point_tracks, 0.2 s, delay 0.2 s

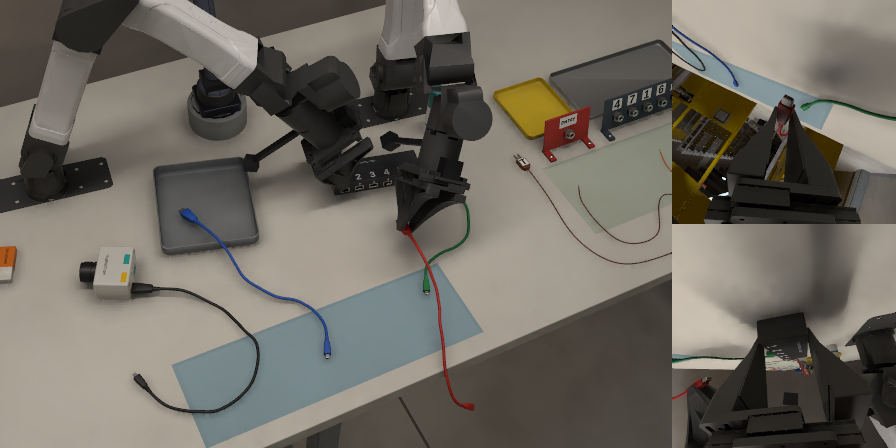R 2 -82 1386, 55 39 74, -25 -77 59, 50. L 105 0 1283, -24 96 12, 90 17 41, 16. Camera 1063, 6 -62 -78
0: (292.8, 138.7, 1.297)
1: (341.8, 188.5, 1.365)
2: (330.9, 157.1, 1.406)
10: (425.1, 145.5, 1.268)
11: (415.3, 225.3, 1.290)
12: (394.7, 221.2, 1.276)

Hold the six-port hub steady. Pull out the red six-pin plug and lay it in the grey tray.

0: (292.6, 138.7, 1.297)
1: (340.9, 186.2, 1.368)
2: (331.5, 159.4, 1.403)
10: (422.8, 143.1, 1.278)
11: (408.6, 220.6, 1.306)
12: (394.1, 217.9, 1.295)
